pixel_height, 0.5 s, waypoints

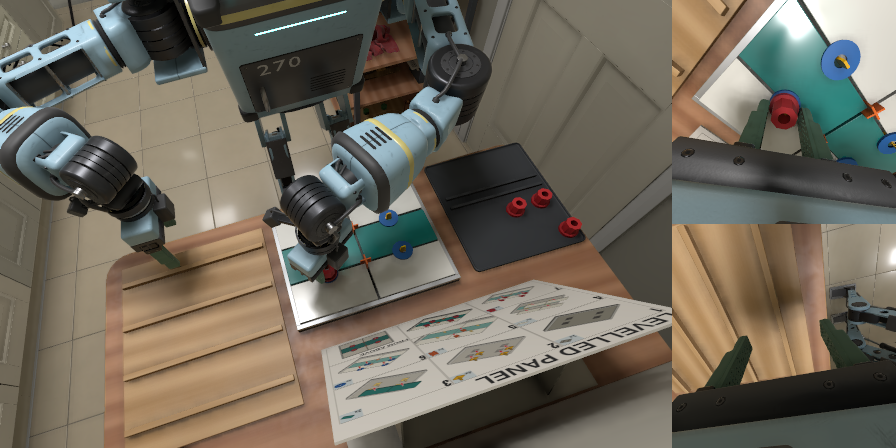R -351 595 321, 1 100 -1, -30 1 95, 81. L -65 648 281, 0 100 0, 61 0 79, 35. Base. Camera 701, -6 86 50, 100 7 0

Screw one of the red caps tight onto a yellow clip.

R169240105 L326267053500500500465 B500500500
